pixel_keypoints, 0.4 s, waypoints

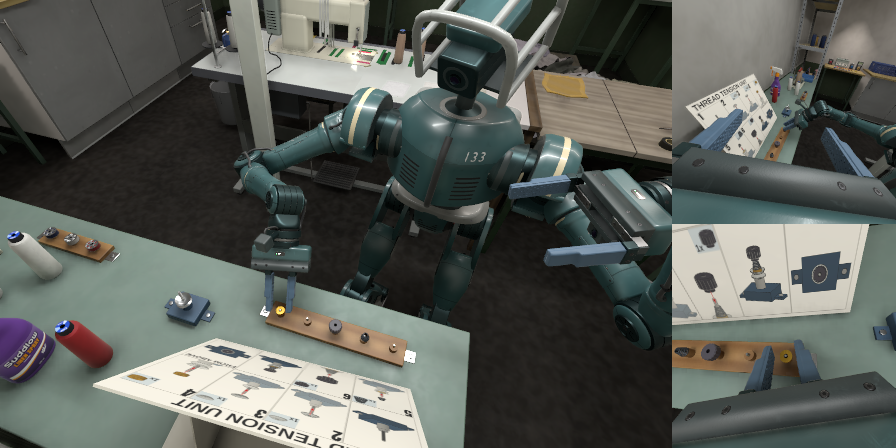R -113 162 683, -7 100 5, -100 -7 3, 29. L 252 -5 429, -98 12 14, 2 -69 73, 110. Base. Camera 1509, 2 -67 -74

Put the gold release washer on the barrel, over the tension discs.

R446533508 B500500500
